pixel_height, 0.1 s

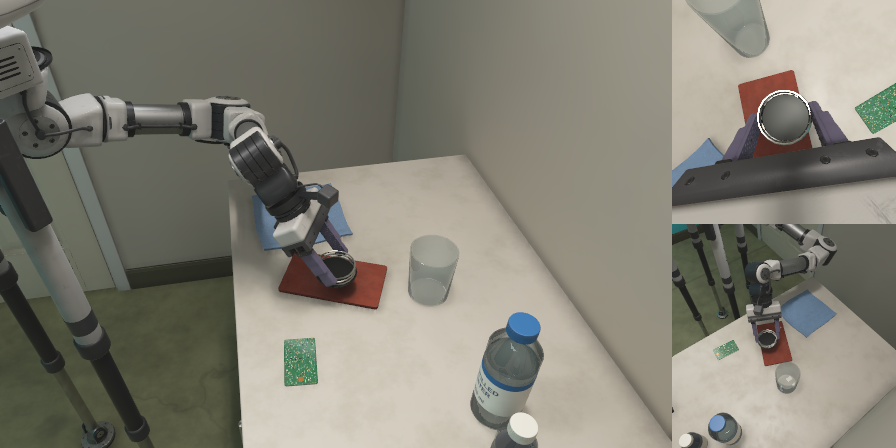R -4 611 629, 52 84 -14, -27 1 -96, 63. Camera 678, 0 64 77, 100 0 0

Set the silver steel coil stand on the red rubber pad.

R332259052500501501490
